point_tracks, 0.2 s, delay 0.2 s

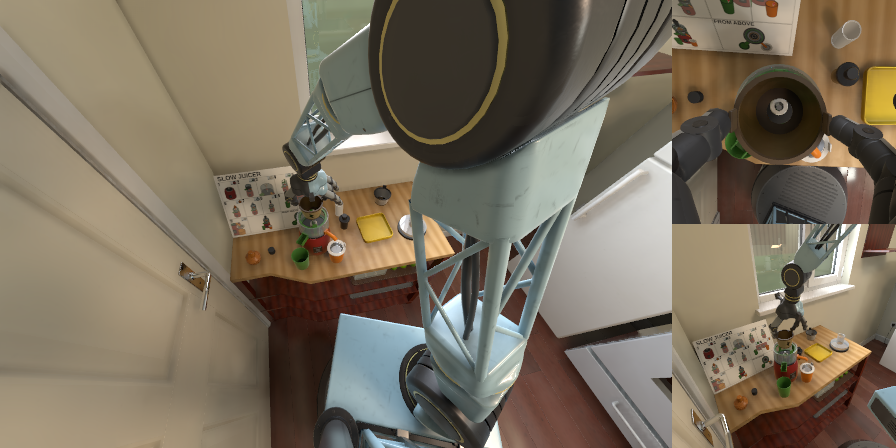R -91 -91 817, -5 31 95, 98 -18 11, 85, tips 0 -58 176, 30 100 174, 0 50 178, -30 101 174. Camera 920, 0 -60 -80
0: (307.9, 182.1, 0.703)
1: (295.8, 200.4, 0.812)
2: (324.3, 195.6, 0.823)
3: (0.000, -0.058, 0.176)
4: (0.030, 0.100, 0.174)
5: (0.000, 0.050, 0.178)
6: (-0.030, 0.101, 0.174)

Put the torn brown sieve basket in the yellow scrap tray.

0: (307.4, 179.2, 0.694)
1: (297.4, 197.9, 0.803)
2: (322.1, 193.6, 0.813)
3: (0.000, -0.041, 0.175)
4: (0.030, 0.095, 0.176)
5: (0.000, 0.026, 0.175)
6: (-0.030, 0.094, 0.176)
